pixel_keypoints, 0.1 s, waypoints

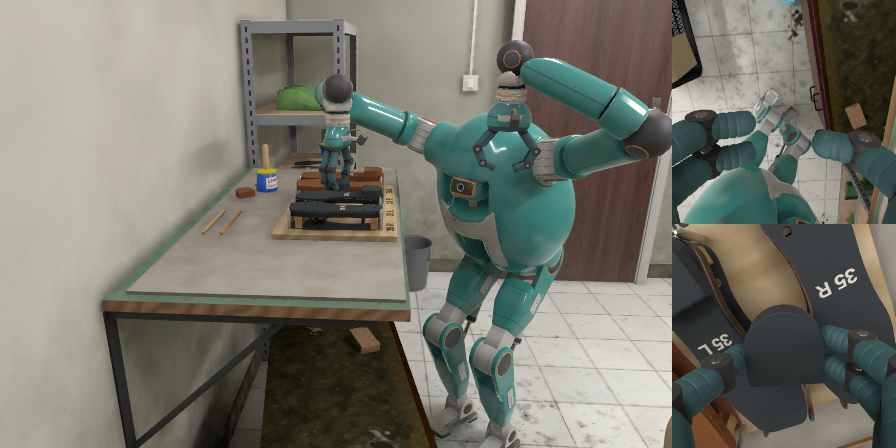R 6 -110 1358, 1 95 33, -51 28 -81, 47, tips 0 -32 145, 12 32 146, -12 32 146. L 368 -118 1151, 1 94 33, -98 -6 19, 35, tips 0 27 130, 12 -26 131, -12 -26 131. Base. Camera 466, -1 -95 -33

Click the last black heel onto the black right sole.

R520371472522437471518446474t500531489i500474493m500473492 L671336501654418499677419501t500500500i500501500m500501500 B500500500
